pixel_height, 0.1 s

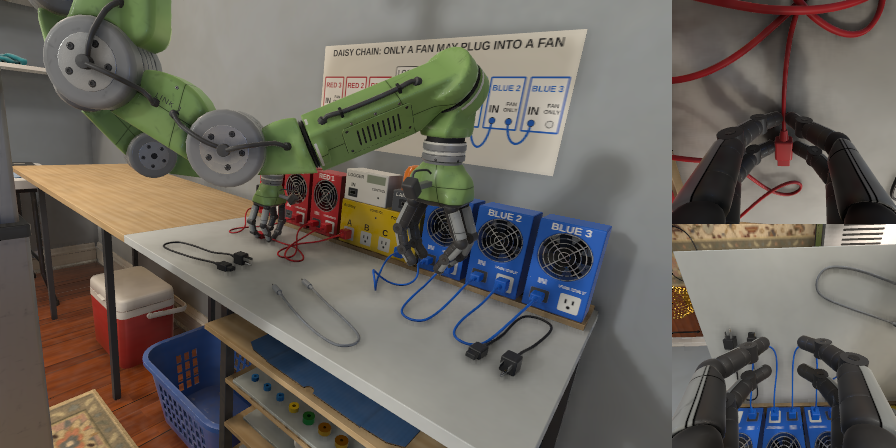R 165 190 565, 6 100 6, -75 0 66, 30, tips 18 -23 146, 18 23 147, -18 23 147, -18 -23 146. L -168 326 1050, -5 100 4, -55 0 -84, 1, tips 18 8 148, 18 -9 148, -18 -16 146, -18 17 146. Base. Camera 344, 2 26 97, 100 -9 0

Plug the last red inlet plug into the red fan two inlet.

R430257154500500500501t500500500r500500500 L265234016500500501499t500468479i500543468m500540475r500460476 B500500500
